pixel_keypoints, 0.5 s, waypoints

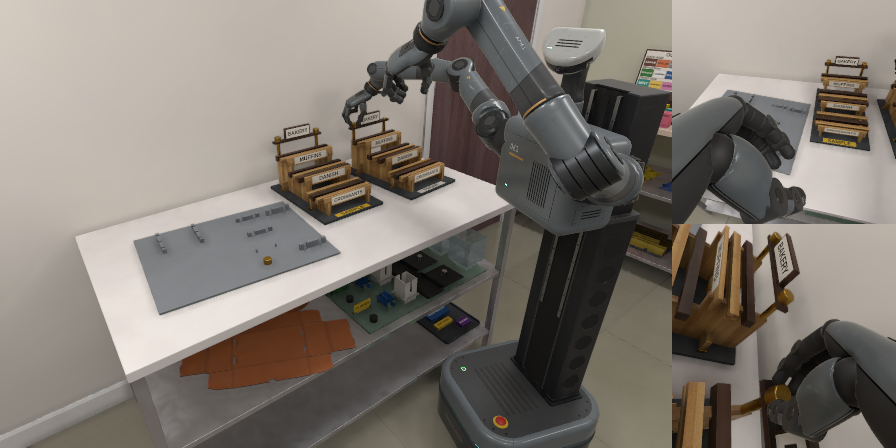R 79 -425 1831, -3 79 61, -100 3 -8, 14, tips 17 35 122, 25 66 124, 6 66 124, -13 40 61. L 169 -296 957, 32 53 79, 90 9 -42, 29, tips 17 -24 123, 26 -70 125, 6 -70 124, -15 -70 121. Base. Camera 728, -3 -88 -48

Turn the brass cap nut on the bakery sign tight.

R518305500520347499516347501t505532483i499482494m500482492r500501497 L565227500585296502566297499t500500500i500501500r500500500 B500500500
